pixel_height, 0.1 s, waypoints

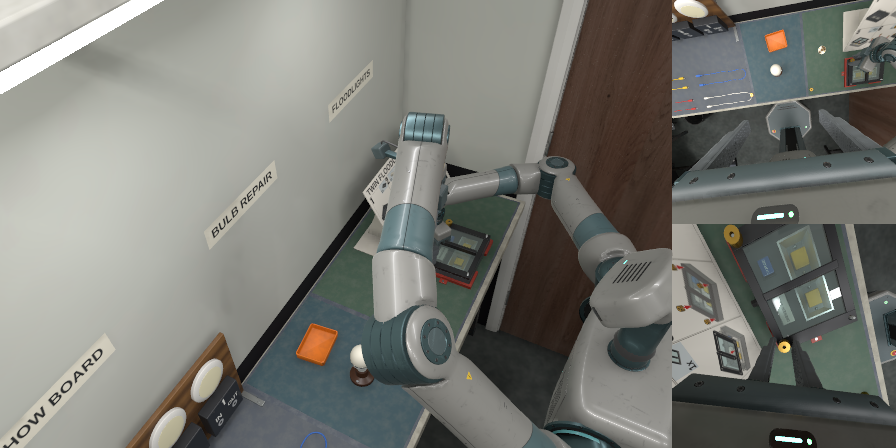R 213 1275 1119, 0 100 0, 48 0 -87, 30. L 112 782 717, 0 100 0, 49 0 87, 128. Base. Camera 1329, -4 71 71, 100 6 0

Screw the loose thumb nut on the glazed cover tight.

R427256055500434501500 L416244548500500500500 B499500500
